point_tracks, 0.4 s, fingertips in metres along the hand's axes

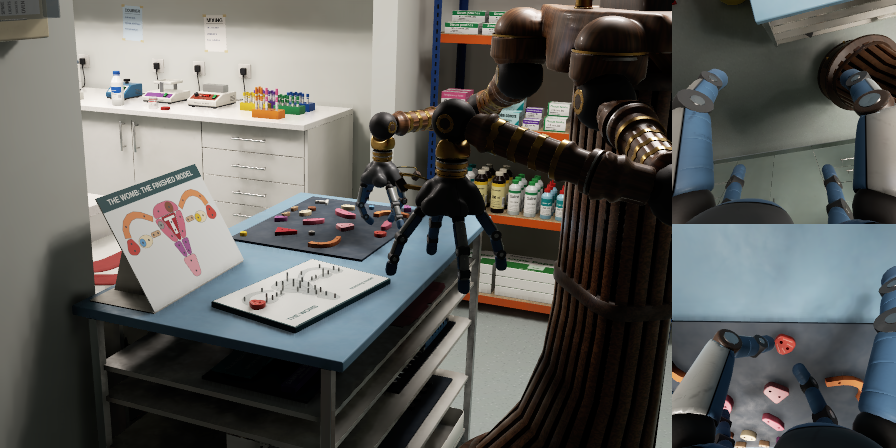R 136 -18 2540, -1 96 29, -94 9 -33, 45, tips 0 -32 179, 146 0 158, 0 33 179, -145 0 158. L 215 80 1626, -1 96 28, -16 -28 95, 195, tips 0 110 179, 110 0 179, 0 -110 179, -110 0 179. Base. Camera 774, 1 -96 -29
0: (380.8, 178.5, 2.505)
1: (389.8, 216.0, 2.551)
2: (370.0, 217.9, 2.529)
3 thumb: (0.000, -0.032, 0.179)
4 index: (0.146, 0.000, 0.158)
5 middle: (0.000, 0.033, 0.179)
6 ring: (-0.145, 0.000, 0.158)
10: (448.8, 204.4, 1.592)
11: (431.0, 246.9, 1.728)
12: (462.5, 283.4, 1.524)
13 thumb: (0.000, 0.110, 0.179)
14 index: (0.110, 0.000, 0.179)
15 middle: (0.000, -0.110, 0.179)
16 ring: (-0.110, 0.000, 0.179)
base: (0.000, 0.000, 0.000)

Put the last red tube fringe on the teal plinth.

0: (380.3, 178.7, 2.504)
1: (389.3, 216.2, 2.550)
2: (369.6, 218.2, 2.528)
4 index: (0.145, 0.000, 0.158)
5 middle: (0.000, 0.032, 0.179)
10: (448.5, 204.5, 1.592)
11: (430.8, 246.9, 1.728)
12: (462.2, 283.5, 1.524)
